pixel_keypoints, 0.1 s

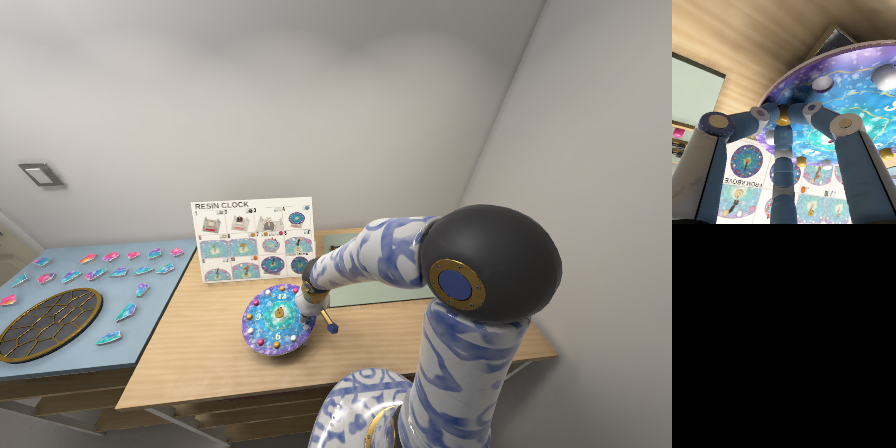R -79 254 664, -18 59 79, -98 -3 -20, 10, tips 0 -13 146, 11 6 146, -12 6 146. Base. Camera 704, 0 -77 -64

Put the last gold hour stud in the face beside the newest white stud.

R477606500476626499468626502t500506497i494496497m507497497 B500500500
